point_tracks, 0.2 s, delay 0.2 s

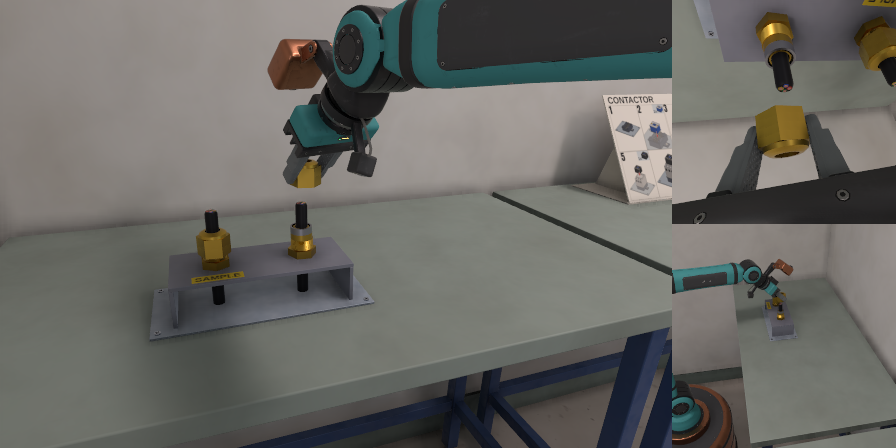R -45 -77 645, -42 49 77, -80 21 -56, 40. Camera 350, 1 -94 -35
0: (339.2, 115.1, 0.552)
1: (321.4, 167.6, 0.662)
2: (286.6, 173.4, 0.628)

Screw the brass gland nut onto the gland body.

0: (335.3, 124.9, 0.551)
1: (305.7, 178.0, 0.648)
2: (294.0, 180.1, 0.636)
